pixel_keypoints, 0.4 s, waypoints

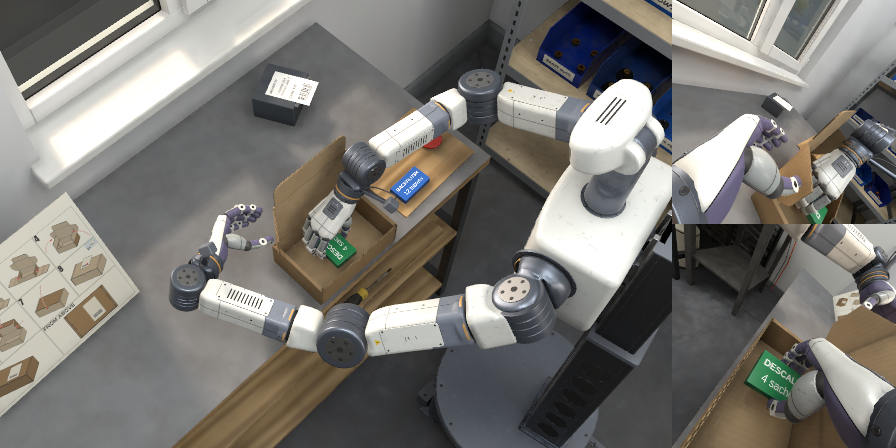R -8 43 1895, -1 50 87, -71 60 -35, 53, tips 15 14 124, 21 82 125, 4 82 125, -13 82 121, -27 77 109. L -157 4 1779, 86 -14 48, 38 81 -45, 55, tips 15 -12 125, 21 -82 126, 4 -82 126, -12 -83 122, -27 -85 109. Base. Camera 2538, 1 -49 -87

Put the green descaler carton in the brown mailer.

R495507524503534522485556525t500518497i500490499m500493499r500498501l500500500 L375513501433520501422480500t500497500i500501500m500501500r500503500l500502500 B500500500
